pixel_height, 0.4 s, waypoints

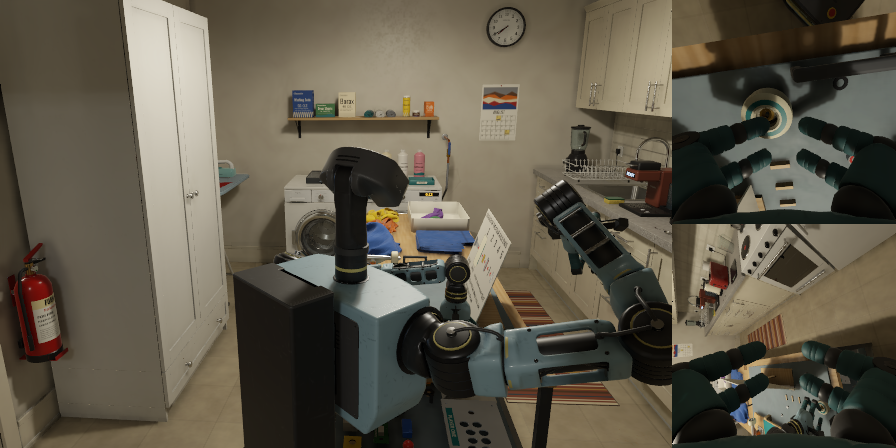R 546 346 1011, 61 61 50, -21 74 -64, 30, tips 19 -23 109, 19 23 109, -19 23 109, -19 -23 109. L 324 698 1267, 0 100 0, -97 0 23, 24, tips 19 20 110, 19 -20 109, -19 -20 109, -19 20 109. Base. Camera 738, 0 26 96, 100 1 0

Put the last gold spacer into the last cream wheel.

R592252392500500500501t500500500i500500500m500500501r500500500 L452346028500500500501t500501500i500500500m500500500r500500500 B500500500
